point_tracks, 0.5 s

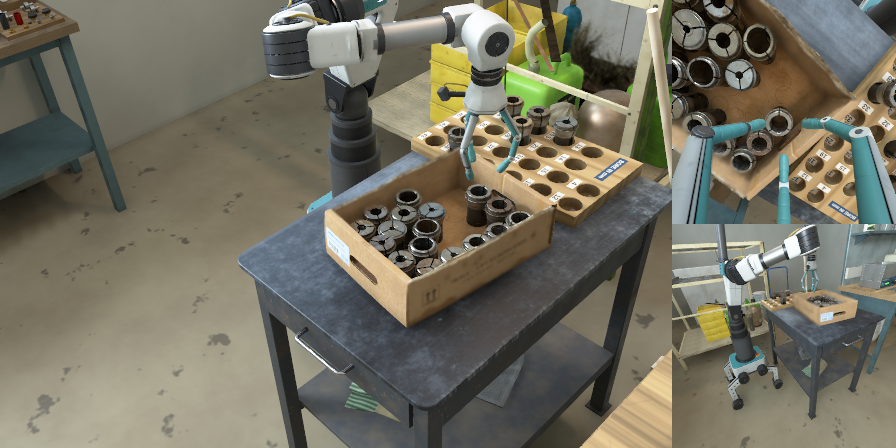R 307 -121 1477, 8 78 62, 67 -51 54, 63, tips 0 -38 199, 33 19 199, -33 19 199. Base. Camera 1771, -8 -78 -62
0: (483.1, 116.2, 1.402)
1: (469.2, 175.0, 1.454)
2: (491.0, 156.9, 1.499)
3: (0.000, -0.038, 0.199)
4: (0.033, 0.019, 0.199)
5: (-0.033, 0.019, 0.199)
base: (0.000, 0.000, 0.000)

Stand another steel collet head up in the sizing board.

0: (481.1, 124.1, 1.401)
1: (467.4, 182.7, 1.453)
2: (488.9, 164.3, 1.499)
4: (0.032, 0.019, 0.199)
